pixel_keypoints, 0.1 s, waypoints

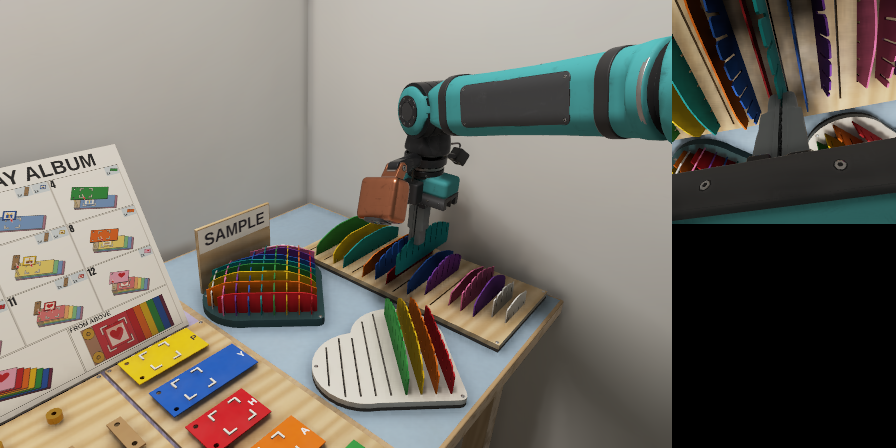R 142 21 873, -3 90 44, 76 31 -57, 1. Base. Camera 482, 3 -90 -44

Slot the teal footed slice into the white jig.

R585382450574483452582488455 B500500500
